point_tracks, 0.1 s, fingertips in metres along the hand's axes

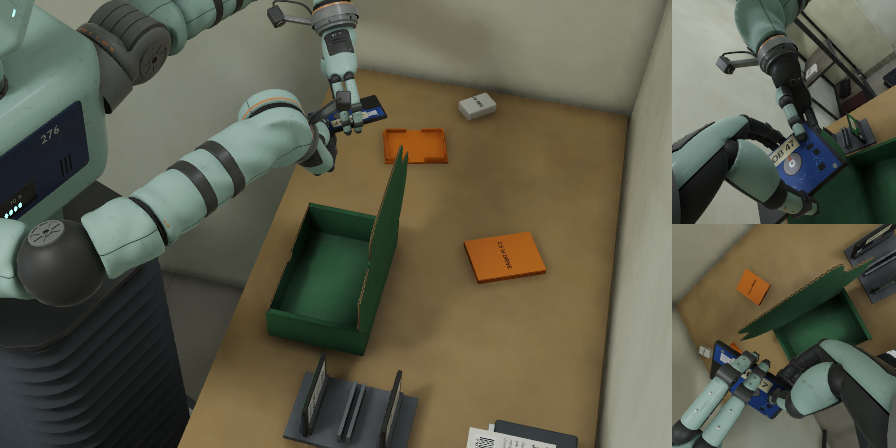R -13 -130 1310, 14 -55 82, 22 83 52, 0, tips 12 32 104, 17 45 105, 5 46 106. L 13 -152 1327, 14 84 52, -19 -50 85, 67, tips 13 0 105, 18 -79 106, 3 -79 105. Base. Camera 1211, 0 -66 -75
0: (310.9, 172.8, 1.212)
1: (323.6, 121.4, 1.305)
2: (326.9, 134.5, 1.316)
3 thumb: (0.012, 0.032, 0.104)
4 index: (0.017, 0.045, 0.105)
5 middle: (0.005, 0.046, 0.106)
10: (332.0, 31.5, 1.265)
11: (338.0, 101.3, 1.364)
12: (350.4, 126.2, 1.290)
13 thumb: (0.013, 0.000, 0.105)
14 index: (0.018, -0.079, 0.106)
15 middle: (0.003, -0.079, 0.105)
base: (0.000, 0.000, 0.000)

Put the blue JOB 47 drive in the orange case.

0: (311.1, 173.0, 1.212)
1: (323.8, 121.5, 1.305)
2: (327.0, 134.6, 1.315)
3 thumb: (0.016, 0.065, 0.084)
4 index: (0.016, 0.022, 0.091)
5 middle: (0.004, 0.034, 0.099)
10: (332.3, 31.4, 1.265)
11: (339.2, 103.0, 1.358)
12: (349.7, 123.9, 1.296)
13 thumb: (0.013, -0.015, 0.107)
14 index: (0.018, -0.072, 0.108)
15 middle: (0.004, -0.077, 0.105)
